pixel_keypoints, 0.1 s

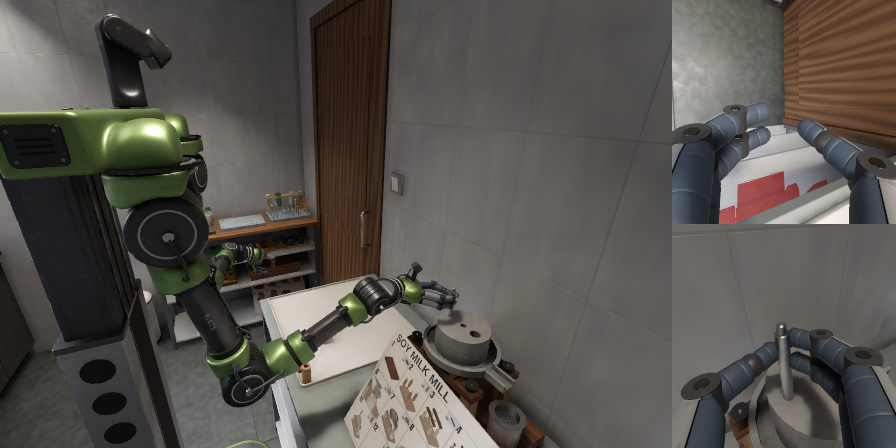R 315 198 861, 99 17 -2, -7 34 -94, 5, tips 0 -12 144, 12 10 146, -12 10 146. L -324 211 1508, 32 56 76, 84 -55 6, 22, tips 0 20 145, 12 -19 146, -12 -18 147. Base. Camera 805, -1 -93 -36

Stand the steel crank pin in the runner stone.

R570605508612614504613619514t500529484i500472483m500471482 L419546500437559500427568500t500500500i500500500m500500500 B500500500
